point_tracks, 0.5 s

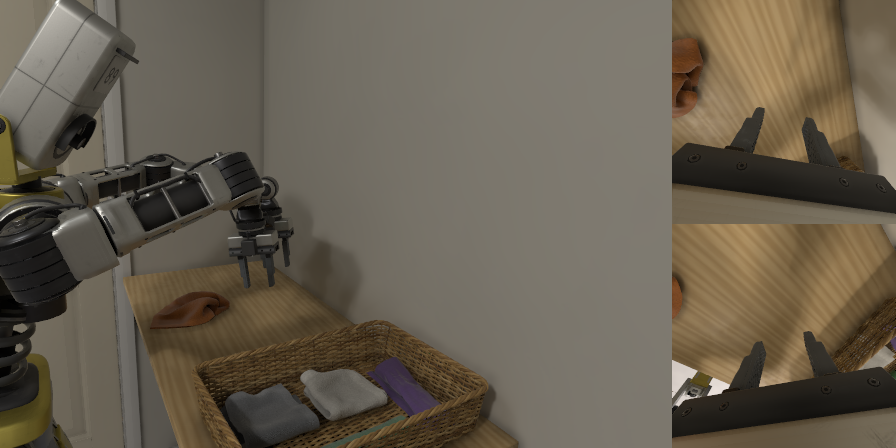R -186 140 1086, 10 98 19, 99 -8 -14, 50. L -166 107 1246, 10 98 19, 99 -8 -14, 50. Base. Camera 532, 4 -98 -21
0: (251.3, 232.7, 1.063)
1: (244.3, 281.7, 1.091)
2: (272.2, 279.9, 1.081)
10: (269.7, 219.4, 1.223)
11: (287.6, 260.8, 1.241)
12: (263.1, 262.5, 1.251)
base: (0.000, 0.000, 0.000)

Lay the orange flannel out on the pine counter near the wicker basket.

0: (253.1, 234.3, 1.049)
1: (245.9, 282.3, 1.084)
2: (272.5, 281.2, 1.078)
10: (260.5, 221.1, 1.217)
11: (277.0, 262.2, 1.241)
12: (255.3, 264.4, 1.241)
base: (0.000, 0.000, 0.001)
